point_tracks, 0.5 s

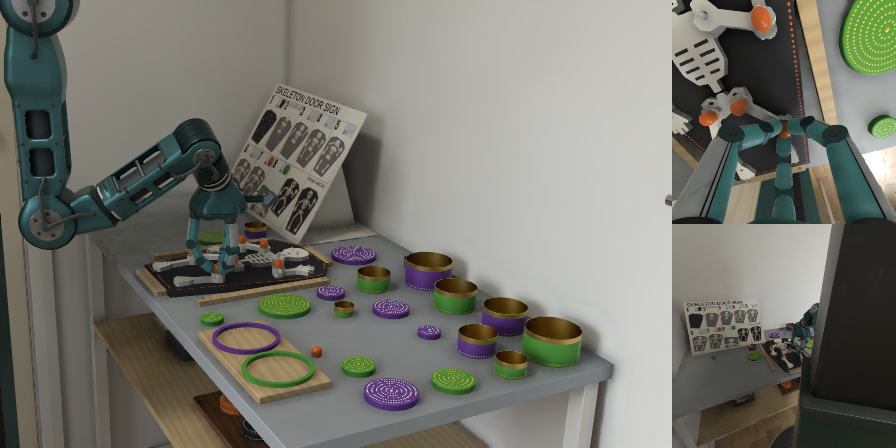R -208 71 1567, -3 95 30, -36 27 -89, 9, tips 0 -12 151, 11 7 151, -12 7 151. Base. Camera 593, 4 -95 -30
0: (217.1, 198.1, 1.531)
1: (221.4, 260.8, 1.580)
2: (213.5, 266.0, 1.554)
3: (0.000, -0.012, 0.151)
4: (0.011, 0.007, 0.151)
5: (-0.012, 0.007, 0.151)
base: (0.000, 0.000, 0.000)

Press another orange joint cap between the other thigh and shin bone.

0: (216.4, 205.4, 1.534)
1: (219.6, 268.6, 1.579)
2: (214.2, 272.2, 1.561)
3: (0.000, 0.005, 0.141)
4: (-0.012, -0.004, 0.136)
5: (0.010, -0.006, 0.136)
